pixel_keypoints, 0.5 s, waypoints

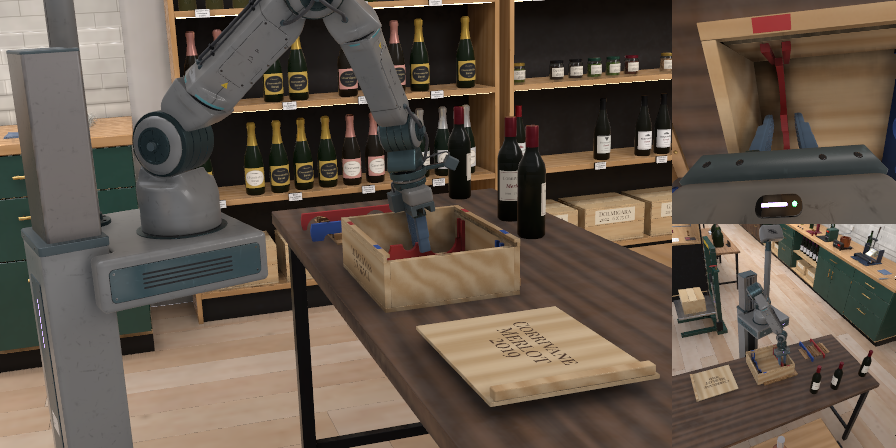R 166 37 1599, 20 94 29, 25 24 -94, 30. Base. Camera 1306, -5 -97 -25

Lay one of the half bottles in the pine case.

R571379487578464488587472487 B500500500
